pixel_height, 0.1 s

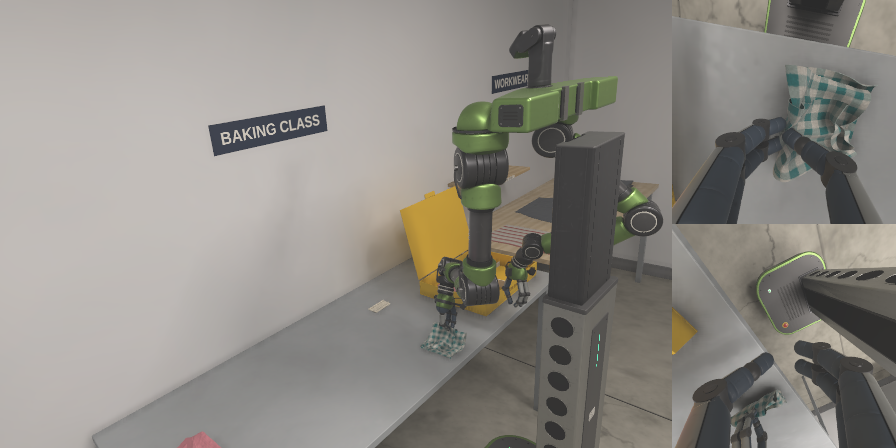R 591 901 1523, -12 96 -23, 40 -17 -90, 22, tips 0 -20 145, 12 20 146, -12 19 147. L 335 974 1510, 11 99 10, -64 14 -75, 0, tips 0 6 146, 12 -6 148, -12 -6 147. Base. Camera 1040, -3 32 95, 99 10 0

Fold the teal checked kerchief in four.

R513301139500500500501t500500500i500500500m500500500 L446323080504501496500t500476485i500521489m500519490 B500500500
